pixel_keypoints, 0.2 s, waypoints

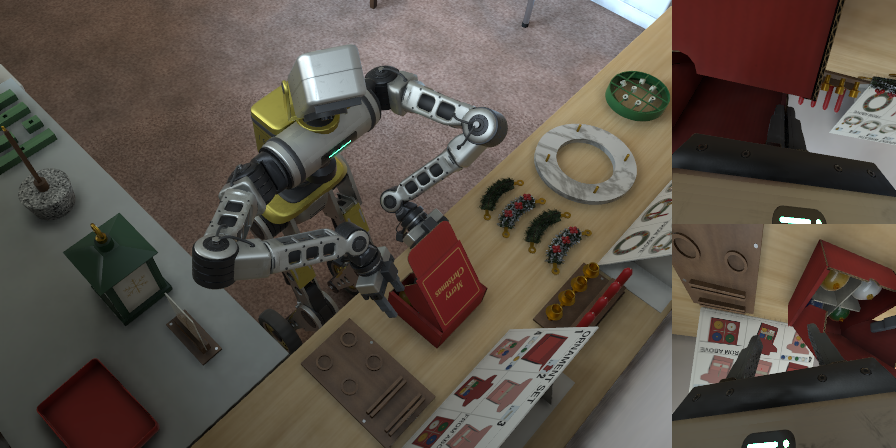R 134 172 1413, 49 67 55, 28 -72 63, 64. L 291 86 1546, 68 71 -15, 71 -60 38, 2. Base. Camera 2299, -1 -54 -84

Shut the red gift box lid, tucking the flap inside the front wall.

R539562473562631479561585483 L581499500617548499613553501
